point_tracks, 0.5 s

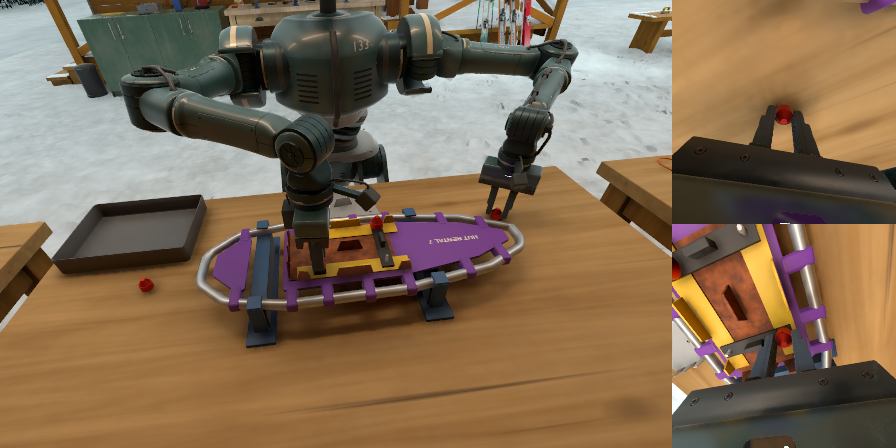R -29 57 553, 5 77 64, 0 64 -77, 22. L 379 -32 762, 4 77 64, -86 -30 42, 23. Base. Camera 501, -4 -77 -64
0: (310.9, 198.6, 0.476)
1: (318.2, 247.6, 0.569)
2: (317.1, 265.4, 0.536)
10: (512.0, 164.2, 0.686)
11: (486.7, 206.9, 0.771)
12: (506.4, 212.1, 0.753)
base: (0.000, 0.000, 0.000)

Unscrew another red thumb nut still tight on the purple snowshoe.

0: (309.6, 198.0, 0.475)
1: (311.7, 254.4, 0.555)
2: (322.3, 257.2, 0.549)
10: (511.7, 165.3, 0.688)
11: (491.6, 209.2, 0.768)
12: (500.7, 211.6, 0.760)
